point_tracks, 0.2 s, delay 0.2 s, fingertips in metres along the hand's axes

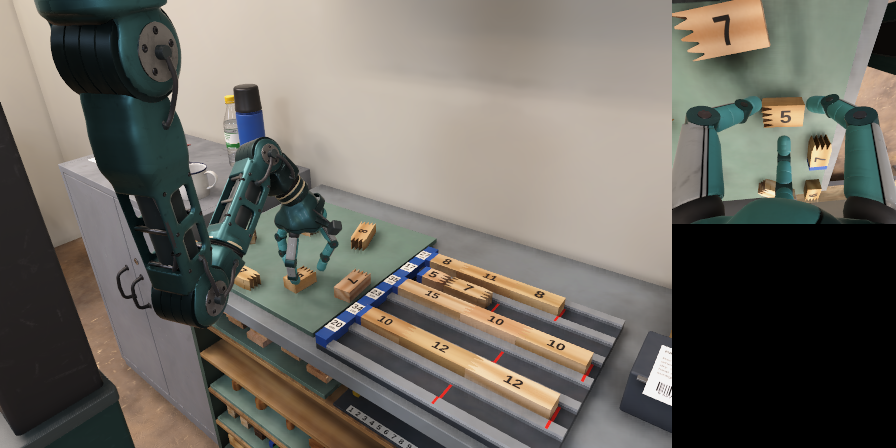R -68 85 973, -1 90 44, -96 11 -25, 60, tips 0 -38 152, 33 19 152, -33 19 152. Base. Camera 579, -5 -89 -46
0: (299.5, 211.1, 0.920)
1: (320.4, 263.3, 0.983)
2: (280.9, 268.7, 0.963)
3 thumb: (0.000, -0.038, 0.152)
4 index: (0.033, 0.019, 0.152)
5 middle: (-0.033, 0.019, 0.152)
base: (0.000, 0.000, 0.000)

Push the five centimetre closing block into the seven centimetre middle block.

0: (300.3, 220.4, 0.929)
1: (321.3, 271.4, 0.992)
2: (281.5, 277.0, 0.972)
3 thumb: (0.000, -0.039, 0.152)
4 index: (0.034, 0.019, 0.152)
5 middle: (-0.034, 0.019, 0.152)
